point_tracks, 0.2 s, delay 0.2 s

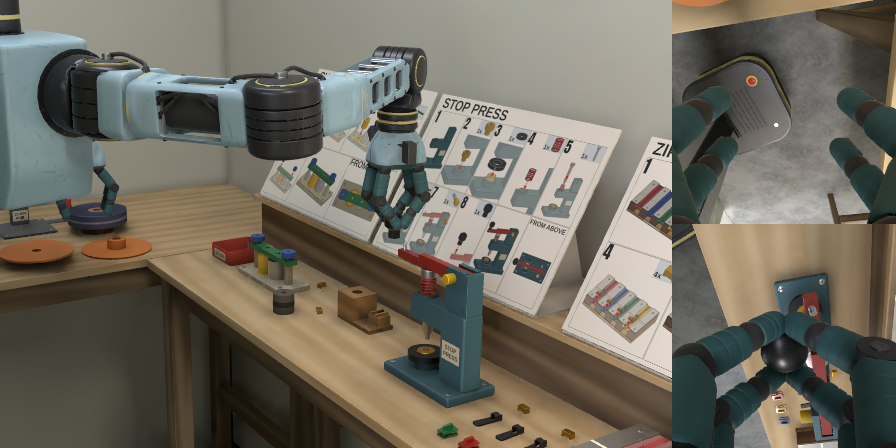R 88 -10 1494, -1 96 27, 93 -9 36, 0, tips 19 -6 129, 19 7 129, -19 7 130, -19 -5 130. L -483 -30 1921, -1 96 28, 92 -10 37, 62, tips 19 39 131, 19 -39 131, -19 -39 131, -19 40 131. Base. Camera 1432, 1 -96 -27
0: (395.8, 137.5, 1.461)
1: (387.4, 217.1, 1.490)
2: (399.4, 215.9, 1.497)
3: (0.019, -0.006, 0.129)
4: (0.019, 0.007, 0.129)
5: (-0.019, 0.007, 0.130)
6: (-0.019, -0.005, 0.130)
10: (80.5, 146.3, 1.888)
11: (106.0, 205.4, 1.937)
12: (62.6, 209.5, 1.906)
13: (0.019, 0.039, 0.131)
14: (0.019, -0.039, 0.131)
15: (-0.019, -0.039, 0.131)
16: (-0.019, 0.040, 0.131)
base: (0.000, 0.000, 0.000)

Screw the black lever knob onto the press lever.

0: (407.2, 138.0, 1.479)
1: (400.5, 217.3, 1.504)
2: (409.6, 215.0, 1.517)
3: (0.018, 0.002, 0.126)
4: (0.019, -0.008, 0.121)
5: (-0.019, -0.010, 0.121)
6: (-0.019, 0.013, 0.121)
10: (80.2, 146.5, 1.888)
11: (105.9, 205.6, 1.937)
12: (62.2, 209.7, 1.906)
15: (-0.019, -0.040, 0.131)
